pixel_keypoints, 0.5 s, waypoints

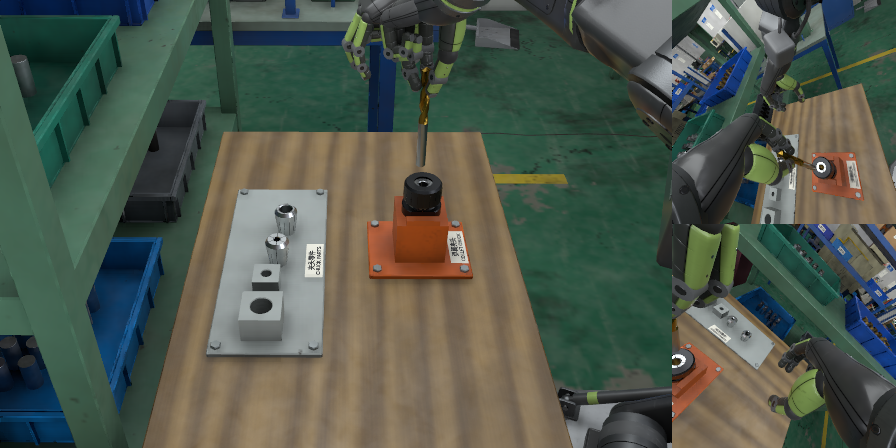R 70 -221 1001, 0 79 61, -99 7 -9, 44, tips 15 17 124, 23 76 125, 7 76 125, -10 40 66, -21 39 59. L 108 -168 844, 0 78 62, 48 55 -69, 4, tips 15 -36 124, 24 -54 126, 6 -56 125, -10 -41 58, -22 -40 53. Base. Camera 655, 0 -79 -62

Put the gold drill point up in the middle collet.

R551142500569264500527266500t500500500m500500500r500500500l500500499 L605161521601312521592302517t501495499i499503499m500502499r500500500l501501501 B500500500
